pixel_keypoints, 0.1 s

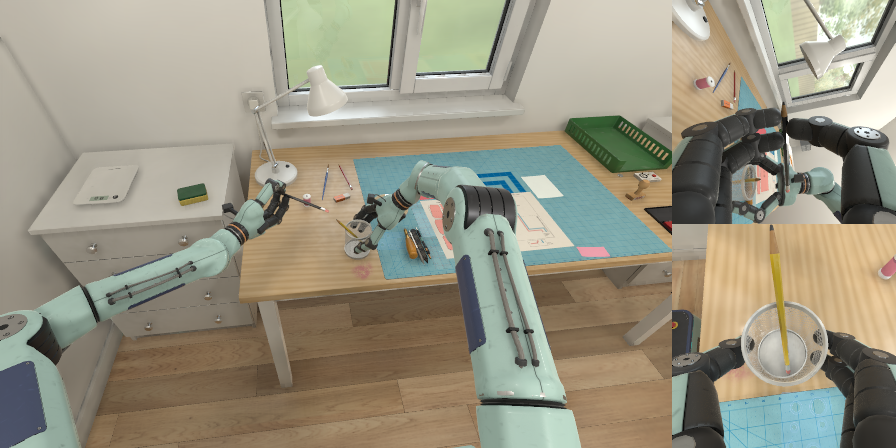R 72 38 1092, -59 56 59, 5 -70 71, 72, tips 0 -49 177, 15 45 178, -15 46 178. L -147 -88 986, 51 -59 62, 14 -66 -74, 3, tips 0 14 158, 15 -11 160, -15 -11 159. Camera 856, 0 -71 -70

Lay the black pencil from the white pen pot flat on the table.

R548484500522530505522503495t500509499i500494499m500493499 L412491511443453511444460504t500496498i500503498m500503498
